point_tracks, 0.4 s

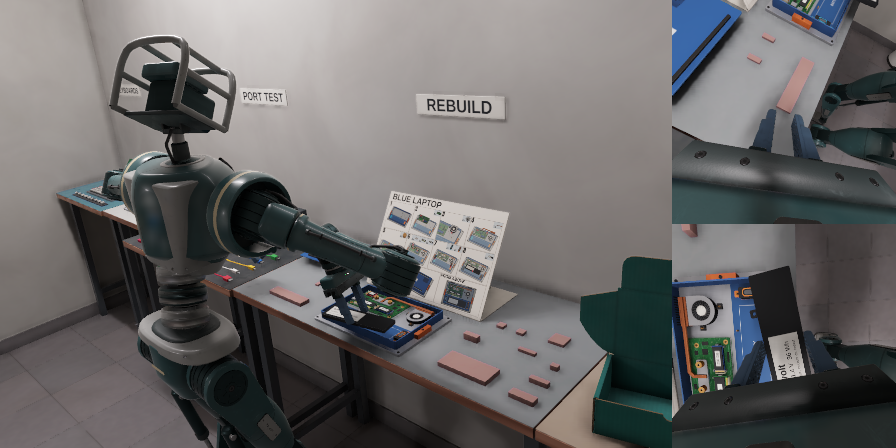R 52 226 1492, 38 92 12, -59 34 -74, 54. L -240 101 1839, 63 77 -6, -51 35 -79, 23. Base. Camera 811, -11 -93 -34
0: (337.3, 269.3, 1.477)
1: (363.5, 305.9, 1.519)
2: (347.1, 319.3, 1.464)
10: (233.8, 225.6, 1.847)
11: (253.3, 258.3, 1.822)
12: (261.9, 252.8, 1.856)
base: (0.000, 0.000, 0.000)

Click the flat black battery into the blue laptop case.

0: (342.7, 267.1, 1.512)
1: (367.1, 304.7, 1.545)
2: (351.6, 315.3, 1.502)
10: (233.7, 225.6, 1.846)
11: (253.3, 258.3, 1.822)
12: (261.8, 252.8, 1.856)
